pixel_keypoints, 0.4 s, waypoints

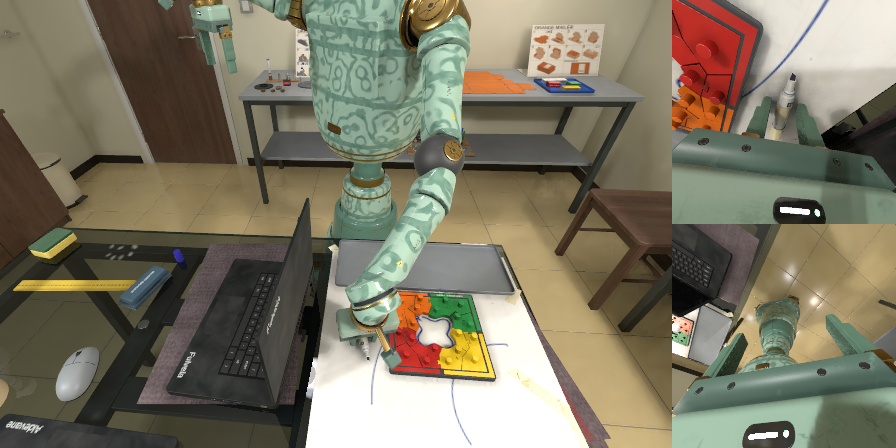R -285 -398 800, 3 78 63, -65 -46 60, 110. L 57 243 689, -1 61 79, -98 13 -12, 35. Base. Camera 1390, -3 -78 -63

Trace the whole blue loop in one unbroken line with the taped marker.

R372172499 L525590553513658495538652495 B500500499
